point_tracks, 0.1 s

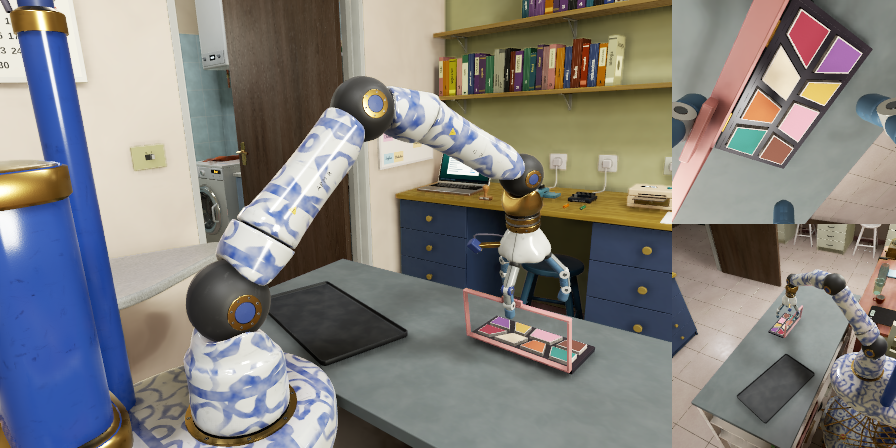R 376 140 906, 19 91 37, 71 -39 59, 113, tips 0 -65 146, 56 32 147, -56 32 147. Base. Camera 506, -6 -97 -25
0: (522.8, 239.8, 0.861)
1: (508.8, 311.0, 0.867)
2: (540.1, 278.3, 0.945)
3: (0.000, -0.065, 0.146)
4: (0.056, 0.032, 0.147)
5: (-0.056, 0.032, 0.147)
base: (0.000, 0.000, 0.000)

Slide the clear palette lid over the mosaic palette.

0: (531.0, 249.6, 0.893)
1: (514.0, 318.0, 0.889)
2: (544.2, 291.8, 0.972)
3: (0.000, -0.064, 0.146)
